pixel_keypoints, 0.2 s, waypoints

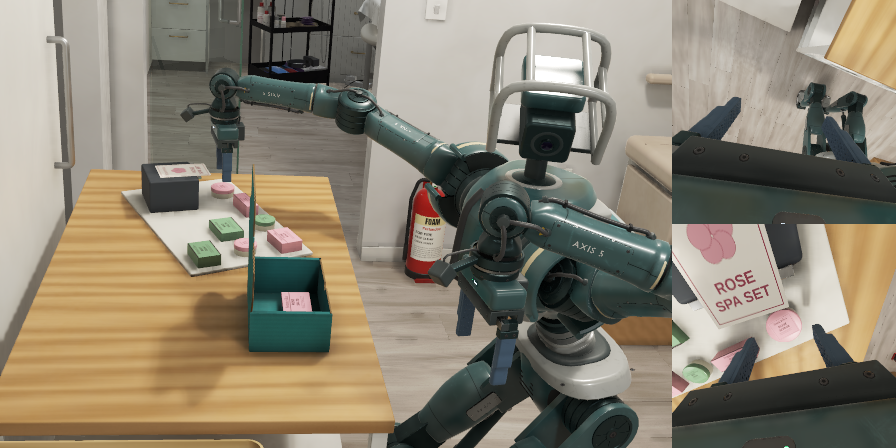R -263 -126 1983, -7 91 41, -27 -41 87, 74. L 197 172 1150, -8 91 41, -23 -41 88, 110. Base. Camera 1639, 8 -91 -40

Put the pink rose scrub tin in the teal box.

R387358504390439506385420503 B500500500
